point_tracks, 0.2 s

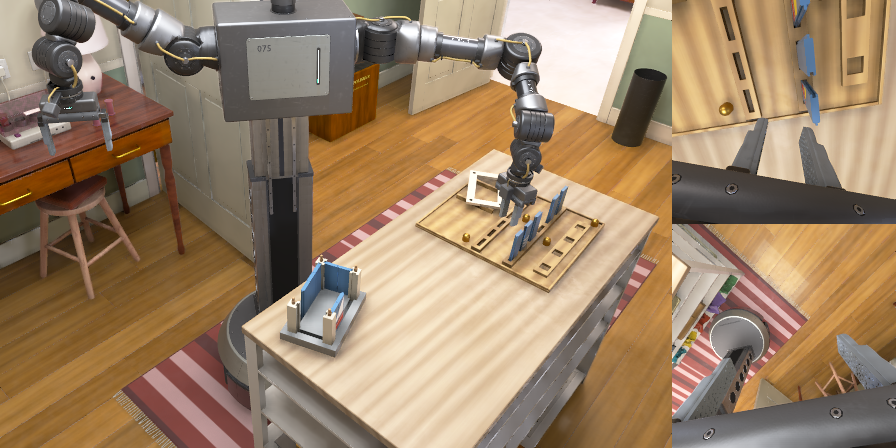R -571 -173 1343, -3 79 61, -98 11 -19, 110. L 485 -19 1685, -4 80 60, 45 55 -70, 35. Base. Camera 1141, 3 -79 -61
0: (66.8, 96.2, 1.270)
1: (110.1, 143.2, 1.356)
2: (48.8, 148.2, 1.331)
10: (517.1, 180.4, 1.612)
11: (514.2, 221.7, 1.665)
12: (501.4, 211.0, 1.704)
base: (0.000, 0.000, 0.000)

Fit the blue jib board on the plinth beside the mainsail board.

0: (66.7, 96.4, 1.270)
1: (110.1, 143.4, 1.356)
2: (48.7, 148.3, 1.331)
10: (532.0, 175.1, 1.639)
11: (530.6, 215.1, 1.696)
12: (514.4, 206.2, 1.728)
